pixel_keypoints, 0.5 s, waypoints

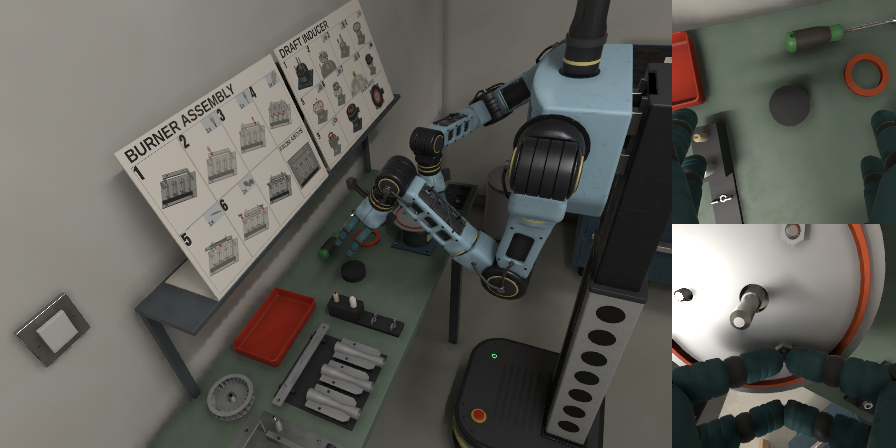R 275 -41 1270, 21 76 62, -11 -61 79, 1, tips 19 -8 109, 19 9 109, -19 6 108, -19 -6 108. L 62 18 1082, -26 51 82, 65 -54 54, 112, tips 19 66 131, 19 -66 131, -19 -66 131, -19 66 132. Base. Camera 876, -13 -78 -62

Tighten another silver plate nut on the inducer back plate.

R592428497595483497596480491t500507495i500488491m500491493r500509493 L541469500t500500500i500500500m500500500r500500500
